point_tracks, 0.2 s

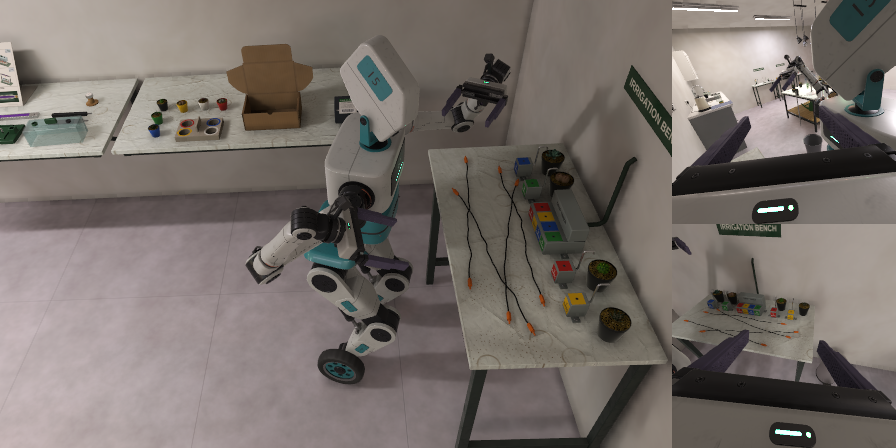R 152 48 1389, 88 19 44, 14 78 -62, 128. L 395 -326 1671, -53 67 -51, -84 -32 44, 128. Base. Camera 1426, -6 -71 -71
0: (354.5, 233.3, 1.336)
1: (389.5, 219.4, 1.434)
2: (401.8, 266.2, 1.343)
10: (480.9, 93.5, 1.732)
11: (442.8, 109.8, 1.703)
12: (488.7, 121.4, 1.638)
base: (0.000, 0.000, 0.000)

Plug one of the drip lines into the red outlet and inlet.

0: (354.3, 233.3, 1.336)
1: (389.4, 219.4, 1.434)
2: (401.6, 266.2, 1.343)
10: (480.9, 93.6, 1.732)
11: (442.7, 109.7, 1.703)
12: (488.6, 121.4, 1.638)
base: (0.010, 0.001, 0.074)
